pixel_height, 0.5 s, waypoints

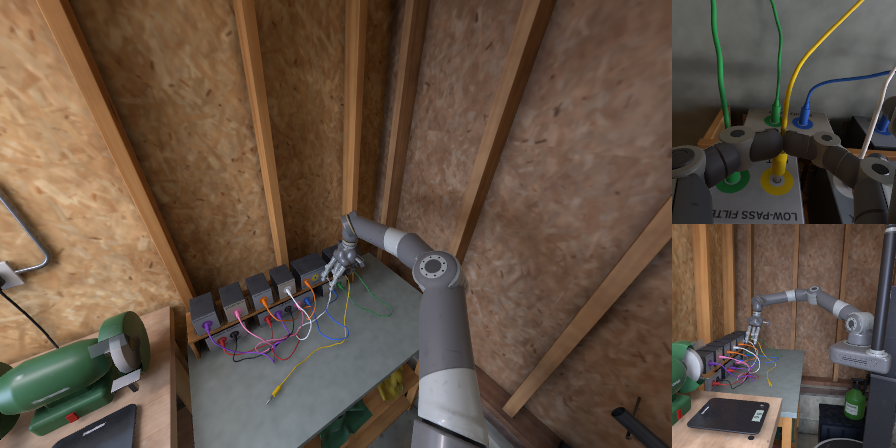R 39 696 764, -9 99 8, -81 -3 -59, 0, tips 0 -13 159, 30 95 176, 0 8 161, -30 95 176. Base. Camera 846, 0 49 87, 100 0 0

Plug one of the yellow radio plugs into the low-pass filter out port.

R341270152505498503500t500508494i500500500m500487492r500500500 B500500500
